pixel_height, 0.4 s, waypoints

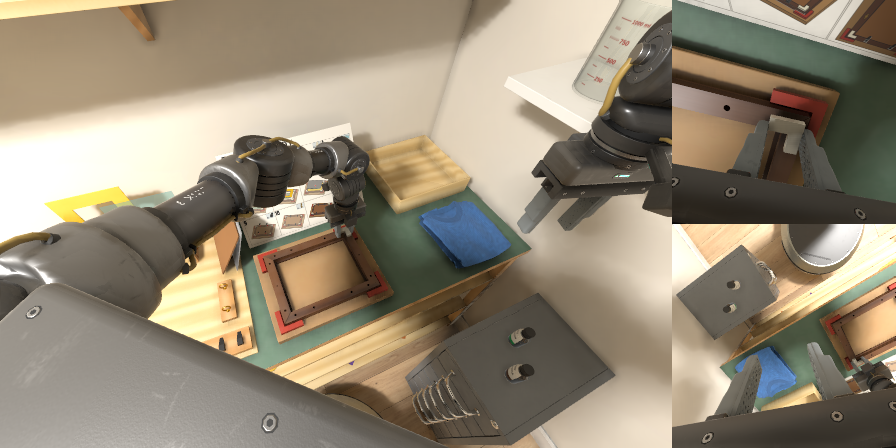R 296 305 243, 0 100 0, -100 0 -8, 50. L 26 705 524, -1 100 1, 90 0 43, 34. Base. Head 20 52. Camera 767, 0 79 62, 100 0 0

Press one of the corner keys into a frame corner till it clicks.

R547220462500500500500 L344232059499500499466 B500500500 E500500
